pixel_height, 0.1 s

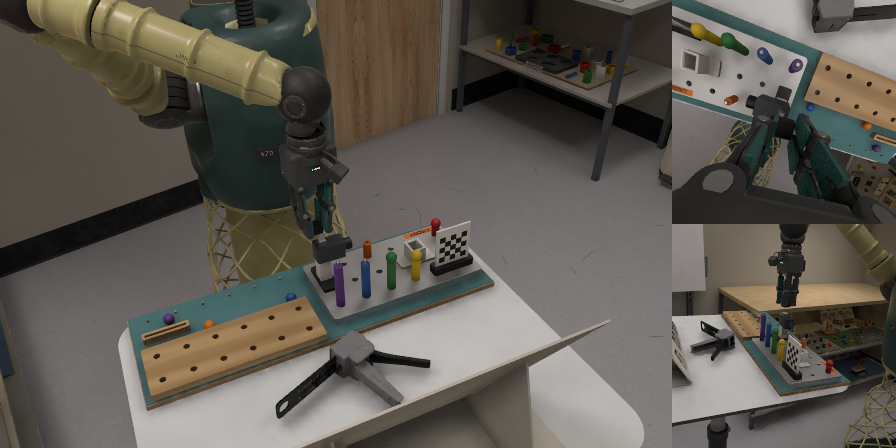R -74 620 870, -1 100 0, -90 -1 -43, 22. Camera 785, -3 59 81, 100 6 0

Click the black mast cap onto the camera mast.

R319223156500505500487
